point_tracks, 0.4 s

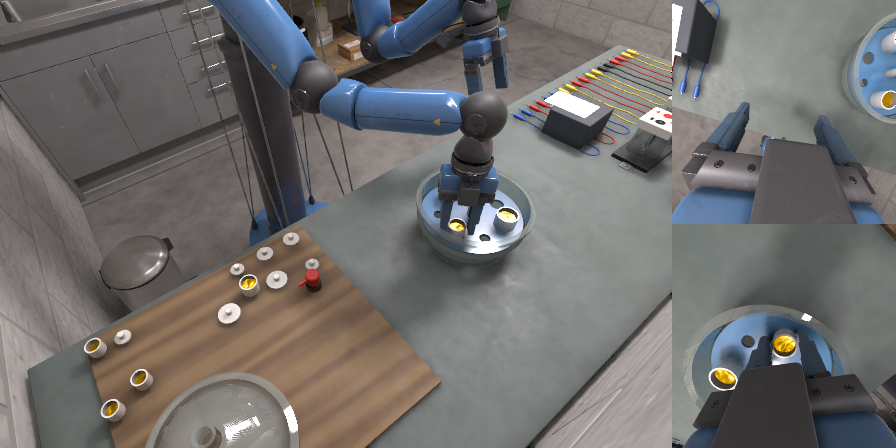R 236 2 754, 2 78 63, -99 -9 15, 41. L 353 -303 887, 32 81 50, -70 55 -44, 94. Base. Camera 663, -5 -66 -75
0: (468.3, 171.2, 0.679)
1: (472.4, 225.7, 0.750)
2: (440.3, 222.8, 0.759)
10: (482.1, 36.0, 0.828)
11: (475.5, 101.1, 0.862)
12: (501.8, 81.1, 0.912)
base: (0.000, 0.000, 0.000)

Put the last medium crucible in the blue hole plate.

0: (467.0, 142.6, 0.632)
1: (473.6, 203.9, 0.701)
2: (439.2, 202.0, 0.710)
10: (482.0, 36.0, 0.828)
11: (475.4, 101.0, 0.862)
12: (501.7, 81.0, 0.912)
